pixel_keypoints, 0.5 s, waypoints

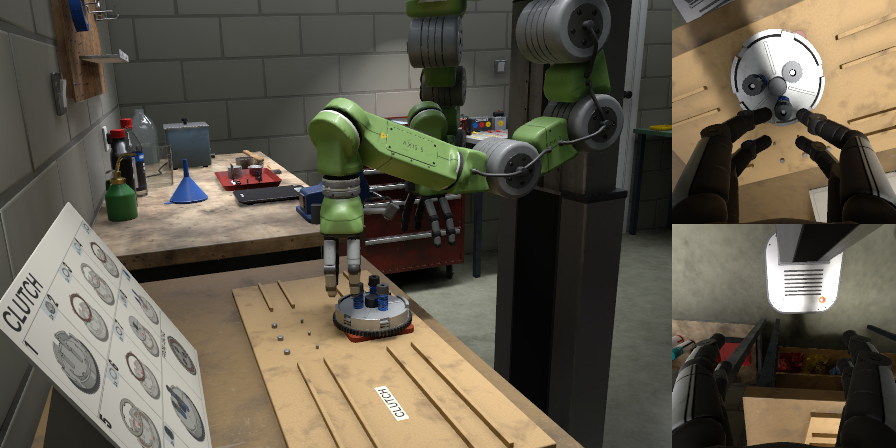R 211 20 1336, 4 96 26, 38 23 -90, 126, tips 18 -74 147, 18 74 147, -18 74 147, -18 -74 147. L 13 98 946, 3 96 26, -6 26 -96, 26, tips 18 21 146, 18 -21 146, -18 -22 146, -18 22 146. Base. Camera 430, -4 -96 -26

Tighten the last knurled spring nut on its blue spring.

R589436500 L513447509508559511524546507t500502500i500500500m500500500r500501500 B500500500
